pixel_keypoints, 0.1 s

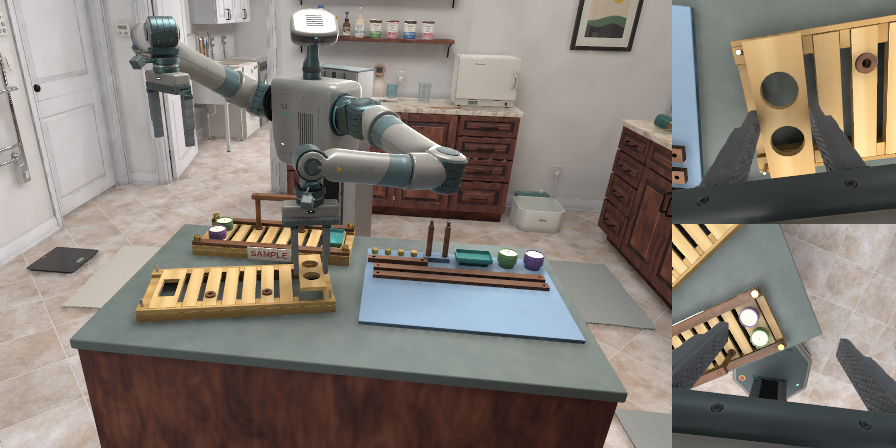R -428 -230 1285, -2 91 41, -78 -27 57, 128. L -60 105 1161, -1 93 37, -99 3 -12, 57. Base. Camera 636, 2 -91 -40

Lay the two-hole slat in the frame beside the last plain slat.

R333300500355376500323362500 L474503506460572506487571505 B500500500
